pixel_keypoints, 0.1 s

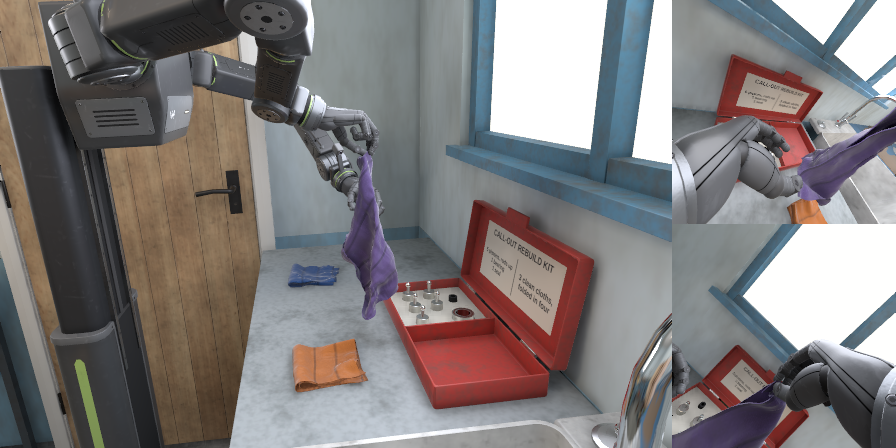R 57 -139 860, 50 79 35, 83 -55 6, 0, tips 14 38 102, 19 49 104, 5 48 104, -9 36 47, -18 35 43. L 61 -34 1012, -15 61 -78, -97 -22 2, 34, tips 13 -17 105, 17 -63 105, 3 -64 105, -11 -63 103, -23 -65 92. Base. Camera 514, -5 -96 -28

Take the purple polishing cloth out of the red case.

R497309500t501512494i499492497m500493496r500500500l501499501 L530443504515476499531486503t501488498i500508499m500506499r500502500l500502500 B500500500
